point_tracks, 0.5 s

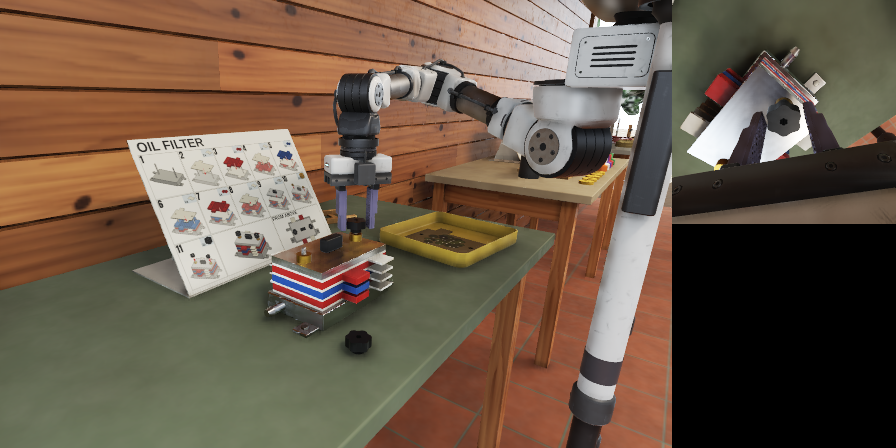R 37 -3 772, -2 96 29, 95 -7 29, 43. Base. Camera 346, 2 -96 -29
0: (357.2, 155.1, 0.738)
1: (338.6, 222.4, 0.763)
2: (371.3, 220.0, 0.782)
base: (0.000, 0.000, 0.000)

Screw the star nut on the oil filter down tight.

0: (357.0, 155.0, 0.738)
1: (354.1, 226.1, 0.742)
2: (355.9, 216.4, 0.803)
